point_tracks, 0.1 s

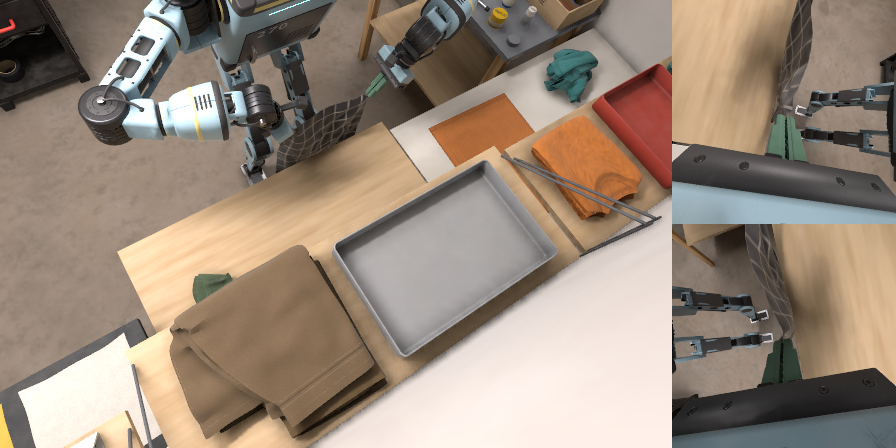R -130 -248 1188, 21 8 97, 52 83 -18, 2. L 101 -377 1260, -59 51 63, -52 -83 19, 1. Base. Camera 1988, 10 -35 -93
0: (271.0, 116.8, 1.071)
1: (284.6, 127.8, 1.190)
2: (288.6, 134.2, 1.186)
10: (399.0, 59.8, 1.185)
11: (368.5, 88.1, 1.262)
12: (372.5, 93.9, 1.258)
base: (0.000, 0.000, 0.000)

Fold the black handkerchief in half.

0: (279.5, 132.4, 1.079)
1: (290.7, 141.0, 1.199)
2: (294.4, 147.0, 1.196)
10: (404.7, 74.9, 1.191)
11: (373.6, 100.8, 1.271)
12: (377.5, 106.8, 1.267)
